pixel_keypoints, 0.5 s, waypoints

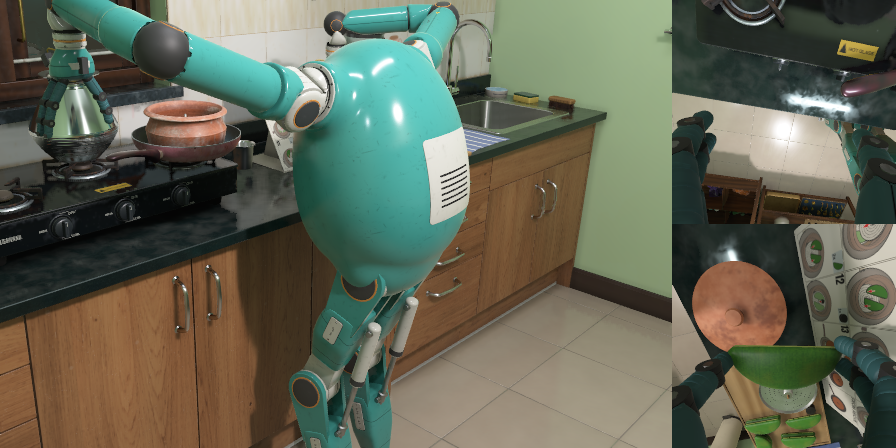R -4 -347 2220, -2 93 36, -58 -31 76, 96, tips 0 -57 146, 12 55 147, -12 56 147. L -511 -200 1491, -3 93 36, 59 -27 76, 126, tips 0 75 145, 12 -74 147, -12 -74 147. Base. Camera 661, 3 -93 -36

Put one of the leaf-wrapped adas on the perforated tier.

R447241431455312432440302432t500509501i500492501m500492501 L237257500273339500210358500 B500500500
